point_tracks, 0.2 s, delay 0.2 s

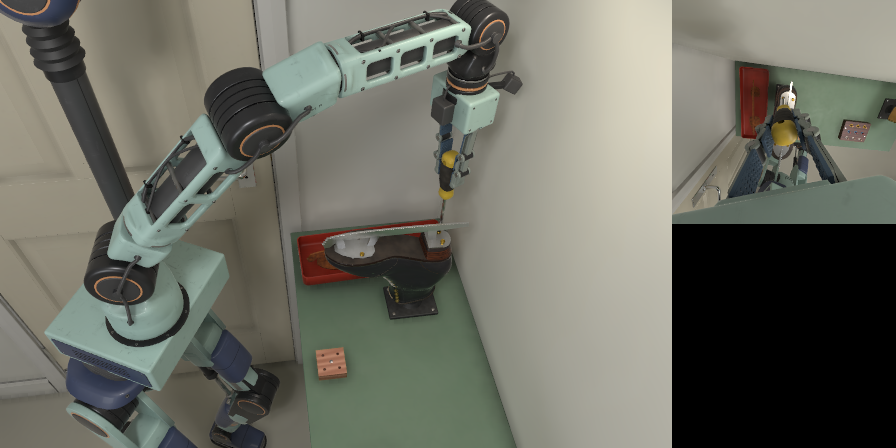R 206 -99 999, 2 66 75, 50 65 -58, 32. Base. Camera 1891, 0 -65 -76
0: (459.4, 114.4, 0.909)
1: (440.7, 159.8, 1.014)
2: (458.4, 176.8, 0.984)
base: (0.000, 0.000, 0.000)

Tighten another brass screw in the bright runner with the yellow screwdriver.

0: (458.3, 116.4, 0.912)
1: (444.0, 167.4, 1.006)
2: (453.8, 172.1, 0.998)
